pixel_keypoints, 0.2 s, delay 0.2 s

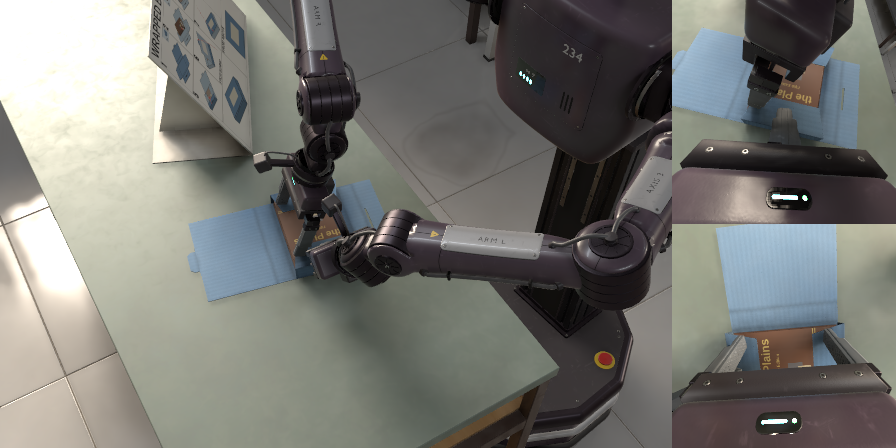R -78 -1 1492, -28 66 70, -29 -75 60, 110. L -14 42 1452, -30 -4 95, 89 -36 26, 0. Base. Camera 1213, -2 -62 -79

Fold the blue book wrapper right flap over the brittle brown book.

R479427504471542503451456505 L537540487520528489507537488 B500500500
